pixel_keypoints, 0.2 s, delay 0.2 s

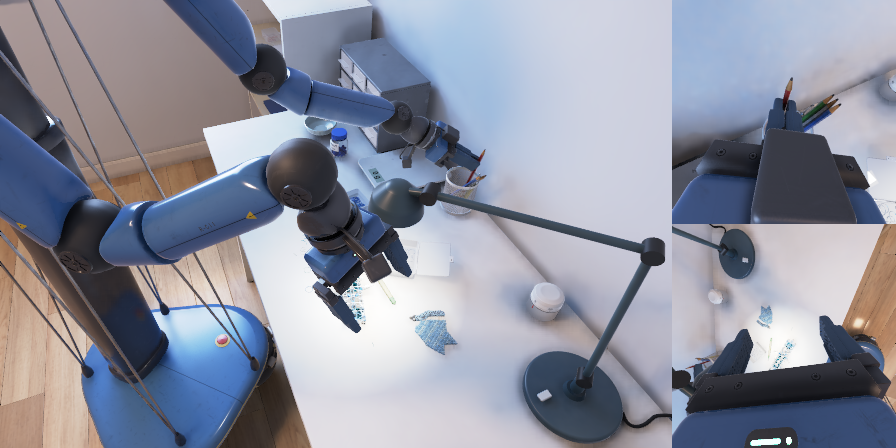R 54 94 637, 40 66 64, -68 68 -27, 94. L 329 -149 1132, 86 42 29, -17 78 -60, 6. Camera 1591, 0 -70 -71

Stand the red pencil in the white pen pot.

R504517500 L595374504633417499633399508
